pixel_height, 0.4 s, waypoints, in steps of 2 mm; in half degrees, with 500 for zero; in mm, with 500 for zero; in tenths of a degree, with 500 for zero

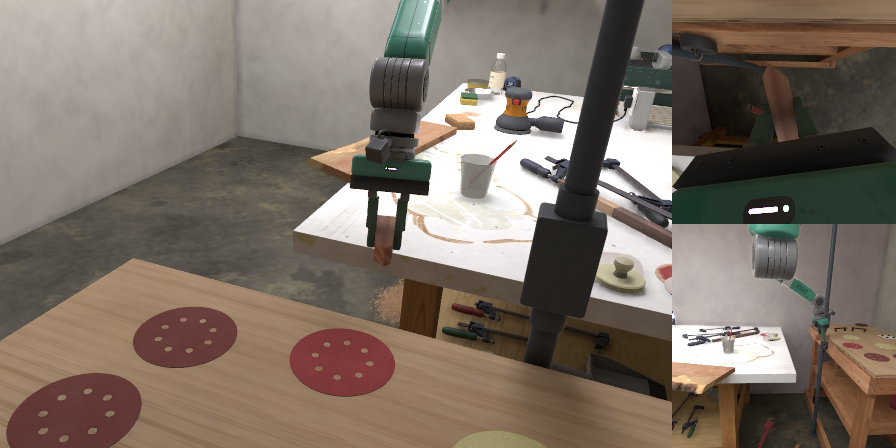R 88 366 746, -4 97 -25, -99 0 14, 27. Base. Camera 1325, 2 42 91, 100 -5 0

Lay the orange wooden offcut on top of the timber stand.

R323278481499499500491 B500500500
